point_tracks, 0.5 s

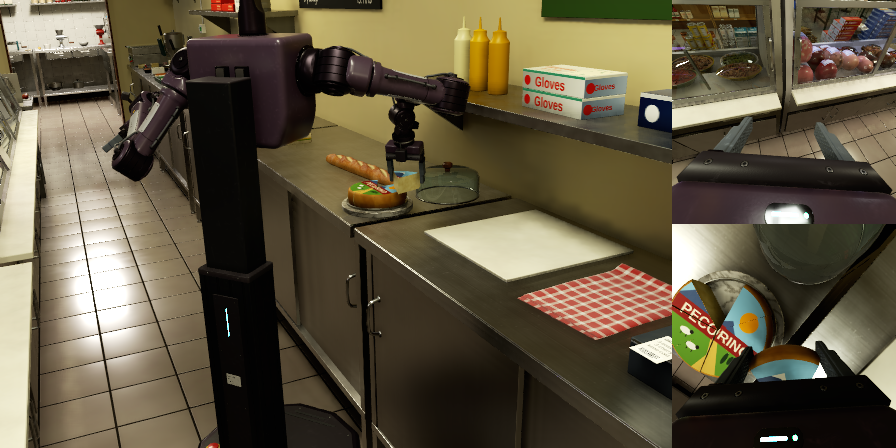R 224 -145 2133, 13 86 50, 92 9 -39, 89. L -721 -255 2169, -79 59 15, -6 -33 94, 89. Base. Camera 688, -5 -94 -33
0: (403.1, 142.0, 2.073)
1: (389.8, 175.9, 2.154)
2: (422.7, 178.1, 2.112)
10: (138.1, 120.7, 2.151)
11: (114.3, 140.0, 2.221)
12: (105.7, 147.4, 2.118)
base: (0.000, 0.000, 0.000)

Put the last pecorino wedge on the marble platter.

0: (381.4, 137.2, 2.168)
1: (372.5, 169.5, 2.252)
2: (399.7, 172.4, 2.200)
10: (137.9, 120.9, 2.152)
11: (114.1, 140.3, 2.222)
12: (105.5, 147.6, 2.119)
